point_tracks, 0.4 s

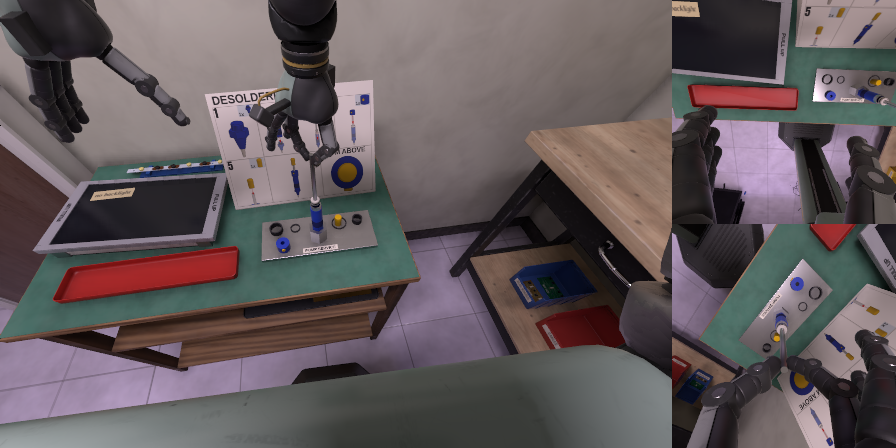R -45 -123 456, -4 56 83, -81 -51 31, 3, tips 0 -11 145, 23 78 145, 0 10 146, -23 78 145. L -305 -152 367, 0 59 81, 99 -9 7, 126, tips 0 76 145, 23 -74 147, 0 -74 147, -23 -74 147. Camera 580, 0 -59 -81
0: (306.4, 87.0, 0.356)
1: (315.2, 157.0, 0.452)
2: (305.1, 151.4, 0.459)
3: (0.000, -0.011, 0.145)
4: (0.023, 0.078, 0.145)
5: (0.000, 0.010, 0.146)
6: (-0.023, 0.078, 0.145)
10: (47.5, 13.5, 0.270)
11: (176.0, 114.5, 0.372)
12: (69.7, 121.1, 0.362)
13: (0.000, 0.076, 0.145)
14: (0.023, -0.074, 0.147)
15: (0.000, -0.074, 0.147)
16: (-0.023, -0.074, 0.147)

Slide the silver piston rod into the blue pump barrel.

0: (307.2, 95.5, 0.366)
1: (314.9, 161.8, 0.462)
2: (306.4, 157.1, 0.468)
3: (0.000, -0.002, 0.141)
4: (0.023, 0.077, 0.145)
5: (0.000, -0.005, 0.139)
10: (47.3, 13.5, 0.270)
11: (175.9, 114.6, 0.372)
12: (69.5, 121.1, 0.362)
